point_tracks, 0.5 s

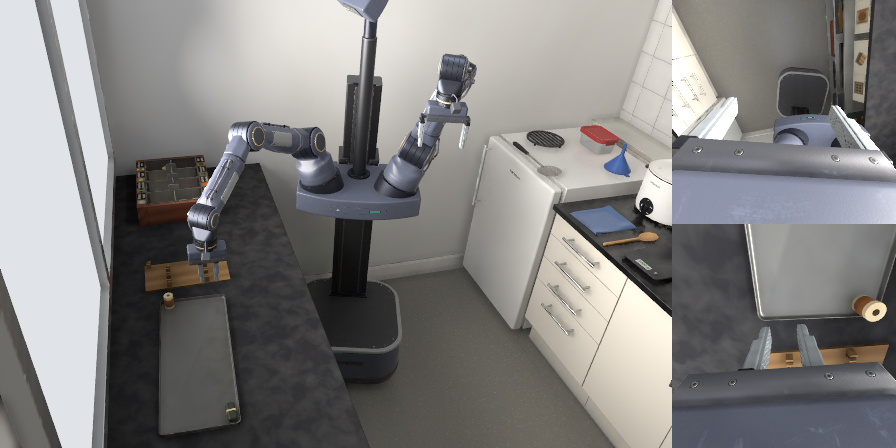R -390 165 1793, -5 83 56, -96 12 -26, 31. L 306 -237 1695, -5 83 56, -100 -5 -1, 110. Base. Camera 1248, 5 -83 -56
0: (205.4, 245.3, 1.725)
1: (216.6, 275.5, 1.799)
2: (199.9, 277.8, 1.786)
10: (446.5, 102.9, 1.628)
11: (417.9, 140.5, 1.695)
12: (462.3, 142.9, 1.696)
base: (0.000, 0.000, 0.000)

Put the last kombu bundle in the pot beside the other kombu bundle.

0: (205.9, 248.4, 1.716)
1: (217.2, 278.6, 1.789)
2: (200.5, 281.3, 1.775)
10: (446.5, 102.7, 1.629)
11: (417.8, 140.3, 1.695)
12: (462.3, 142.7, 1.696)
